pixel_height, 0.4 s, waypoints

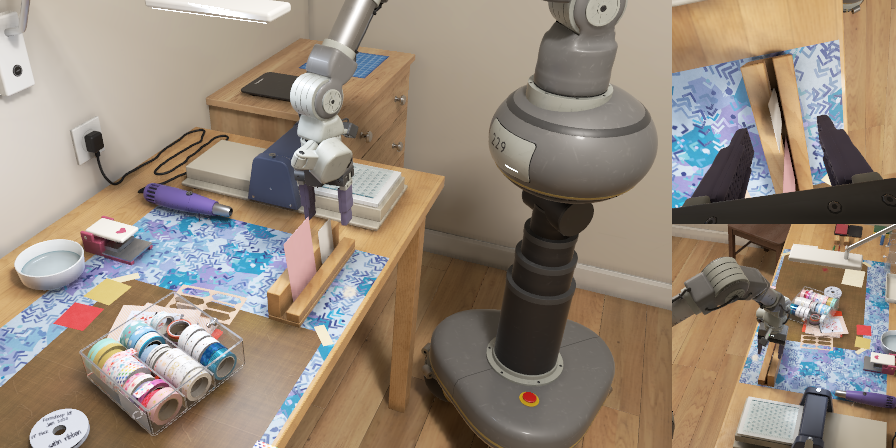R -12 641 1038, 8 100 -4, 91 -9 -40, 62. Camera 757, 0 54 84, 100 0 0

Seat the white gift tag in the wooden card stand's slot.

R366185180500500500532
